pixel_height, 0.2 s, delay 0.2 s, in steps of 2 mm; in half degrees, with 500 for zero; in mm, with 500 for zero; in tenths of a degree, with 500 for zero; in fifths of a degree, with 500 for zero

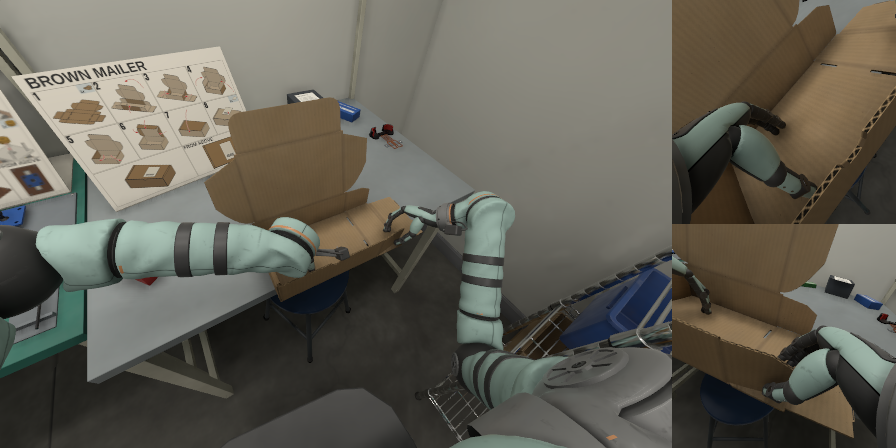R 175 466 357, -51 83 -22, -49 -7 87, 27, tips 13 20 105, 18 59 106, 3 59 105. L -25 476 293, 18 98 -1, 24 -5 -97, 77, tips 13 6 104, 18 -84 105, 4 -84 105. Base. Head -22 40. Camera 1296, 6 77 63, 100 -7 0

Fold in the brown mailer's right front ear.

R363227414494500485499t500500499i500500500m500500500 L308256407498500499502t500499500i500501500m499497501 B500500500
